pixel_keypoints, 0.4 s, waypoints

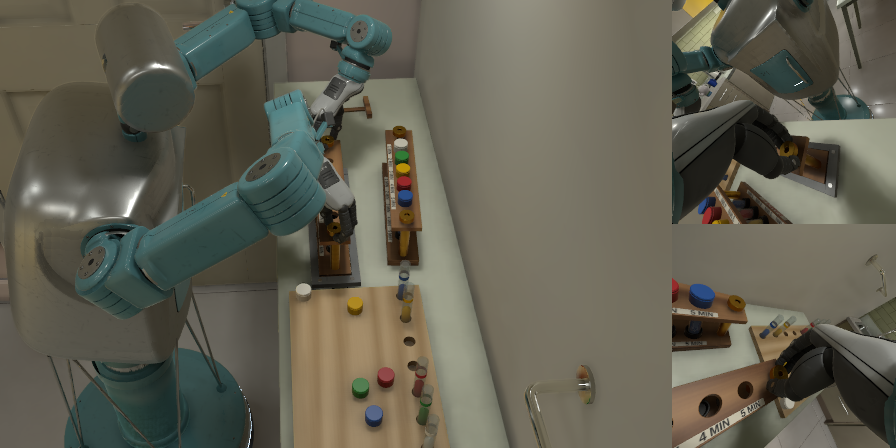R -2 5 1311, -1 70 71, 63 56 -54, 21, tips 17 29 125, 21 65 125, 5 65 125. L -18 -173 1484, -1 70 72, 66 -54 53, 21, tips 15 -29 124, 21 -65 125, 5 -65 125. Base. Camera 1066, 0 -70 -72

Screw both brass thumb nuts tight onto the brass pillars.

R498428500495496497500510501t499504498i500496499m500498499 L490298500496368496485375504t500491498i499507498m500505499 B500500500
